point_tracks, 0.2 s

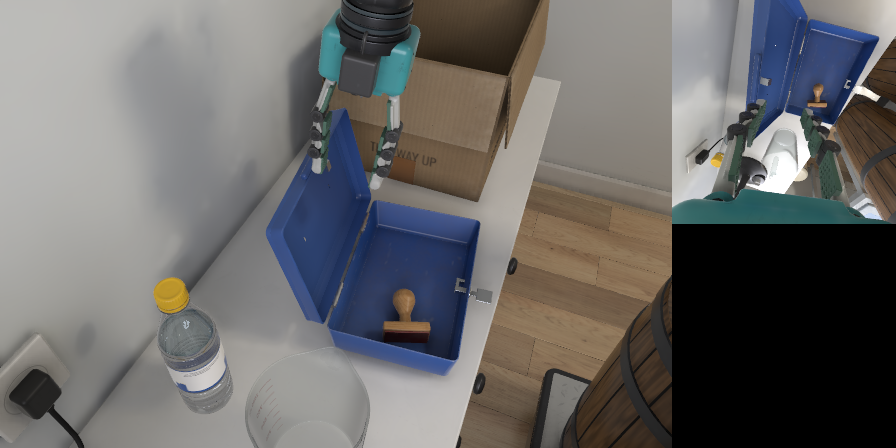R 15 -68 599, -12 68 72, 95 28 -11, 54. Camera 1436, -1 -69 -72
0: (365.2, 66.0, 0.513)
1: (317.0, 153.3, 0.603)
2: (380.0, 170.7, 0.595)

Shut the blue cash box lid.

0: (327.3, 64.8, 0.518)
1: (285.3, 149.1, 0.610)
2: (346.8, 167.1, 0.602)
